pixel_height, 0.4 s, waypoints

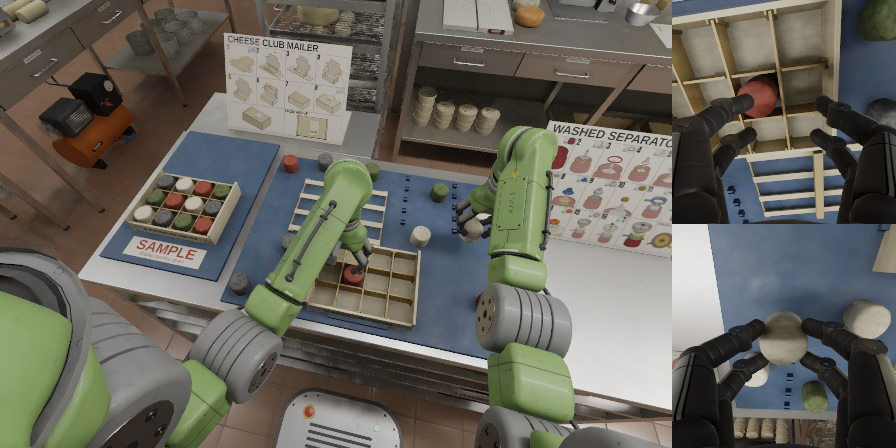R 340 640 421, 0 100 1, -99 0 13, 32, tips 18 -24 146, 18 24 146, -18 23 146, -18 -24 146. L 14 648 337, -2 100 -4, -93 0 36, 55, tips 18 35 146, 18 -35 146, -18 -35 147, -18 35 146. Base. Head 12 56. Camera 748, 0 83 56, 100 0 0

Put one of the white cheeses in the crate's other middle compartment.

R442236129500503500485t500503499i500496499m500496499r500506498 L301246114482575516501t500500500i500499500m500499500r500501500 B500500500 E501500
